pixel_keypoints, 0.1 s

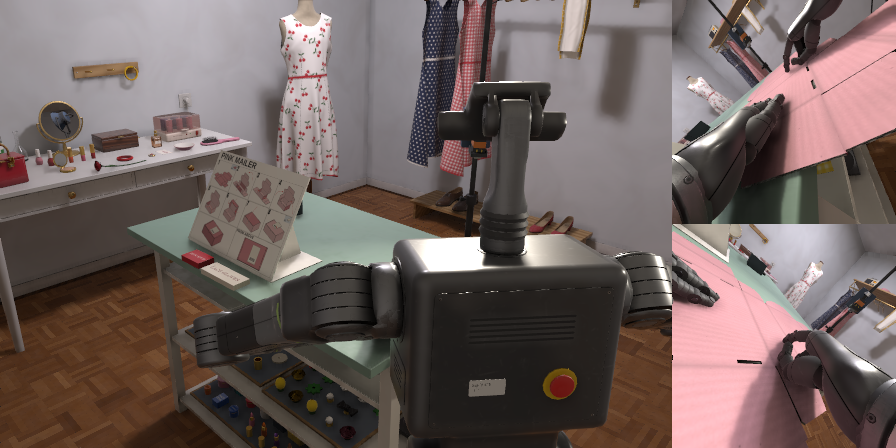R 344 214 1430, -15 69 71, -28 -71 64, 0, tips 33 79 93, 29 110 121, 5 40 64, -10 38 59, -22 37 54. L 154 279 1349, 16 74 65, -42 65 -63, 29, tips 55 -104 75, 26 -143 98, 6 -153 102, -19 -144 99, -40 -123 85. Base. Camera 1516, 0 -93 -37

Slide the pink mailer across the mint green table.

R647586498633636497630626498t502489510i500498501m500500501r500500500l500500500 L556630500557689501562673495t500500500i502502501m498512511r499504504l500500500 B474541491
